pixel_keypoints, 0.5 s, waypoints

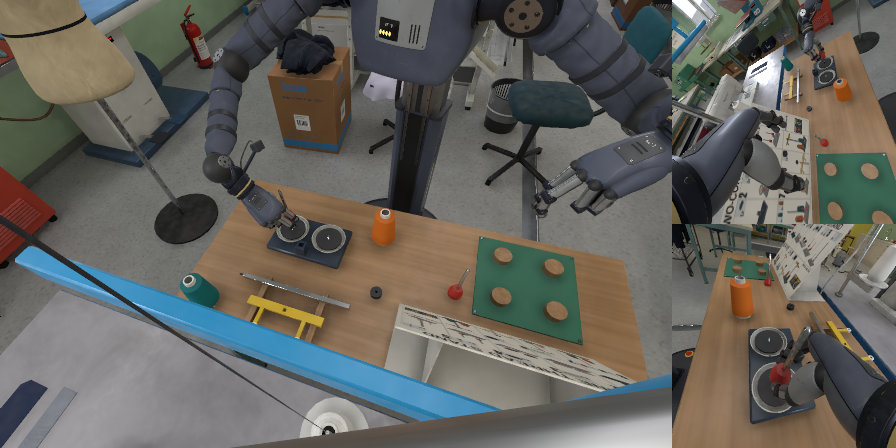R -130 -20 864, 38 32 87, 64 59 -50, 26, tips 15 25 124, 24 66 125, 6 67 125, -10 42 56, -22 42 51. L 378 -34 501, 6 59 80, 99 -13 2, 84, tips 15 3 124, 24 -96 125, 6 -96 125, -10 -41 66, -21 -39 60. Base. Camera 758, -6 -59 -80

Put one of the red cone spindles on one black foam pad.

R431468520451490514457499523t501520494i499489497m500490496r500500500l501499501 L783378501763461500702474501t500500500i500500500m500499500r500500500l500500500 B500500500
